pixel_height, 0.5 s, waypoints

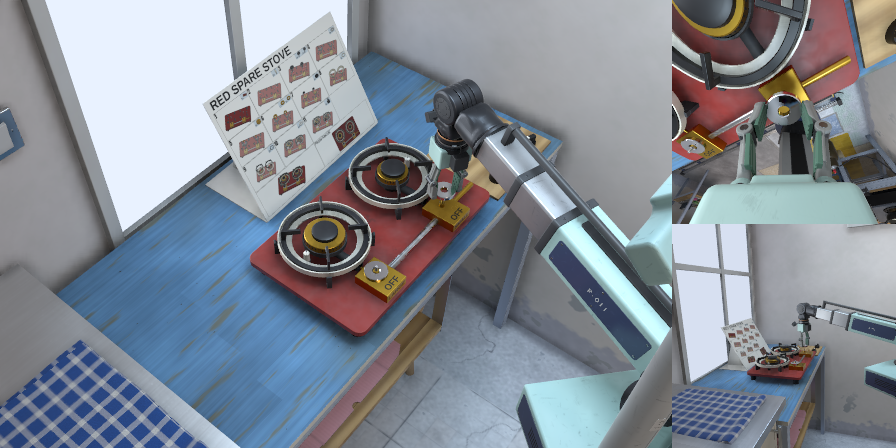R 225 1116 1077, 0 100 0, 93 0 37, 45. Base. Camera 1241, 0 75 66, 100 0 0

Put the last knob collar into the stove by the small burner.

R443193106500500500490 B500500500
